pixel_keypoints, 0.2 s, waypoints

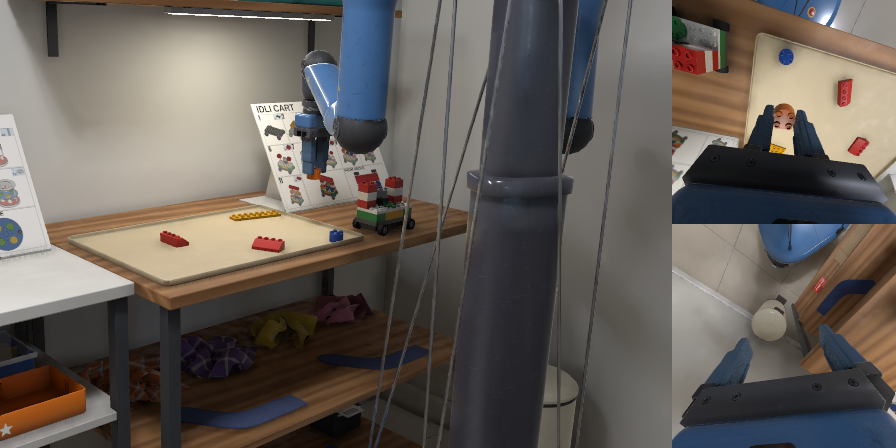R 442 -105 1920, -4 97 24, -100 -4 -2, 94. L -48 -126 1808, -5 97 25, -65 15 -74, 30. Base. Camera 487, 4 -97 -25

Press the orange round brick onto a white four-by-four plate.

R687359500 L507336511501415517508414505 B500500500
